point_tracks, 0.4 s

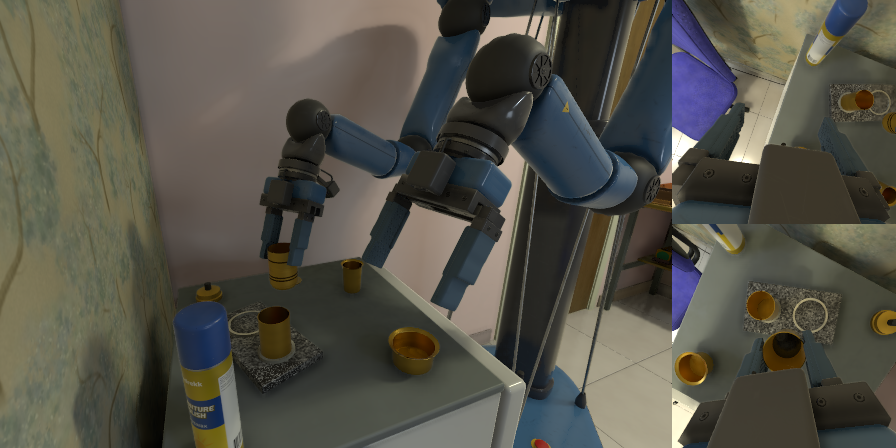R -89 50 540, -20 98 -4, -87 -15 47, 46. L 73 49 338, -45 90 1, -52 -27 81, 94. Base. Camera 361, -1 -95 -32
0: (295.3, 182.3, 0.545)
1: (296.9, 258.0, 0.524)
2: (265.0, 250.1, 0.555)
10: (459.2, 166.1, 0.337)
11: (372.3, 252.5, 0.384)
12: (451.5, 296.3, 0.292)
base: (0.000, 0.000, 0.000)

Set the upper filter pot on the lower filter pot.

0: (289.0, 189.6, 0.476)
1: (285.2, 276.3, 0.457)
2: (256.4, 266.7, 0.487)
10: (459.6, 165.8, 0.337)
11: (372.6, 252.0, 0.384)
12: (451.8, 295.9, 0.292)
